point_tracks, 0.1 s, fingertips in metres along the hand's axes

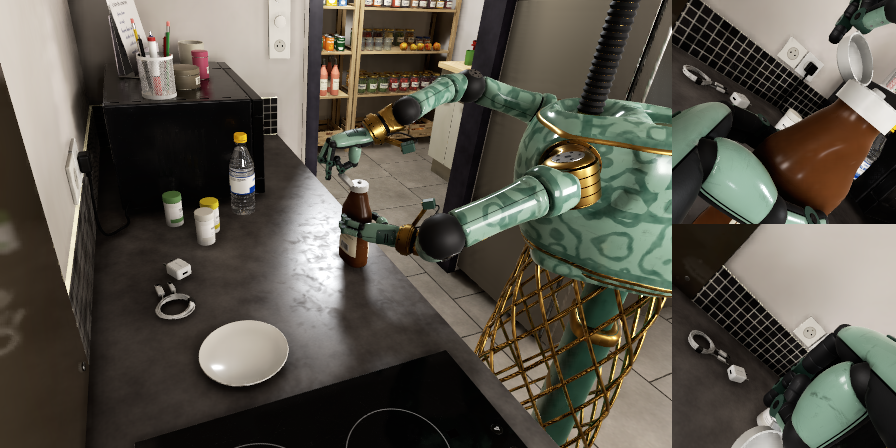R -14 -99 924, -42 83 36, -87 -26 -42, 0, tips 18 37 68, 15 40 104, 5 37 63. L 44 -16 1006, -47 -40 79, 88 -19 43, 49, tips 13 -5 104, 18 -67 105, 4 -67 105. Camera 596, 6 -87 -49
0: (353.8, 120.3, 0.881)
1: (332.4, 175.8, 0.928)
2: (323.7, 172.8, 0.920)
3 thumb: (0.018, 0.037, 0.068)
4 index: (0.015, 0.040, 0.104)
5 middle: (0.005, 0.037, 0.063)
10: (385.2, 239.0, 0.912)
11: (368.2, 213.0, 1.021)
12: (341.2, 218.7, 0.991)
13 thumb: (0.013, -0.005, 0.104)
14 index: (0.018, -0.067, 0.105)
15 middle: (0.004, -0.067, 0.105)

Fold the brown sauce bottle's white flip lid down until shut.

0: (357.0, 119.6, 0.886)
1: (335.6, 174.9, 0.933)
2: (327.1, 171.9, 0.925)
5 middle: (0.005, 0.037, 0.062)
10: (385.4, 239.0, 0.912)
11: (367.7, 213.1, 1.020)
12: (341.9, 218.5, 0.992)
14 index: (0.018, -0.065, 0.105)
15 middle: (0.004, -0.062, 0.105)
